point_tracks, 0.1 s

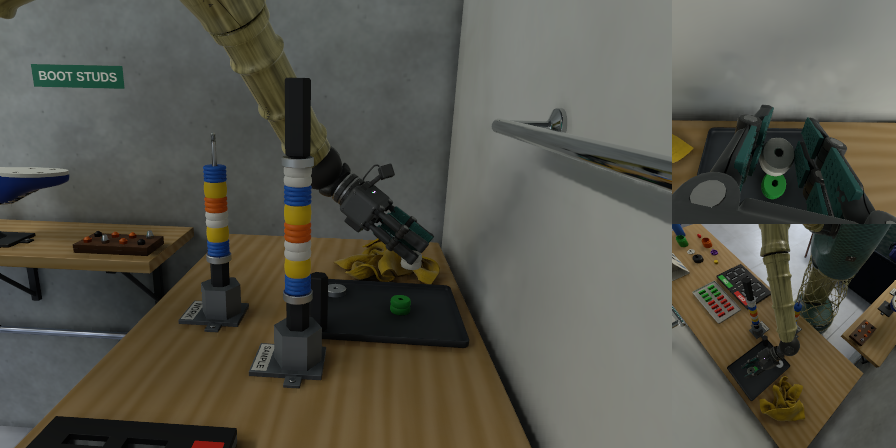R 144 37 850, 76 63 -14, -37 25 -89, 36. Base. Camera 404, 2 -96 -28
0: (363.3, 202.1, 0.867)
1: (417.6, 238.8, 0.876)
2: (410.8, 247.9, 0.825)
base: (0.000, 0.000, 0.000)

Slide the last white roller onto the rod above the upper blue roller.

0: (345.8, 179.1, 0.851)
1: (400.5, 217.7, 0.854)
2: (393.8, 224.0, 0.813)
